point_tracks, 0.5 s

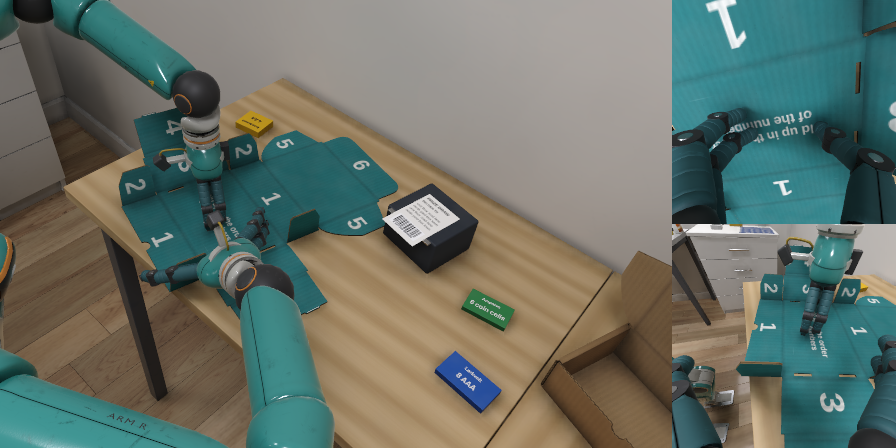R -204 31 902, -50 -23 84, 82 -43 37, 126, tips 0 -99 128, 12 99 131, -12 97 132. L -230 -37 1062, -6 70 71, -31 -69 65, 67, tips 0 41 145, 12 -49 146, -12 -37 146. Base. Camera 768, 8 -70 -71
0: (231.0, 265.5, 0.802)
1: (160.3, 264.7, 0.875)
2: (245.3, 222.9, 0.929)
3: (0.000, -0.099, 0.128)
4: (0.012, 0.099, 0.131)
5: (-0.012, 0.097, 0.132)
10: (203.0, 151.5, 0.977)
11: (205.5, 187.7, 1.091)
12: (213.5, 219.4, 1.034)
13: (0.000, 0.041, 0.145)
14: (0.012, -0.049, 0.146)
15: (-0.012, -0.037, 0.146)
base: (0.000, 0.000, 0.000)

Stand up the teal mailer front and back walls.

0: (232.6, 264.7, 0.801)
1: (161.7, 264.2, 0.874)
2: (246.6, 222.6, 0.929)
3: (0.000, -0.095, 0.132)
4: (0.012, 0.094, 0.134)
5: (-0.012, 0.092, 0.136)
10: (203.9, 151.5, 0.979)
11: (206.4, 187.5, 1.092)
12: (214.4, 219.2, 1.036)
13: (0.000, 0.041, 0.146)
14: (0.012, -0.044, 0.147)
15: (-0.012, -0.041, 0.147)
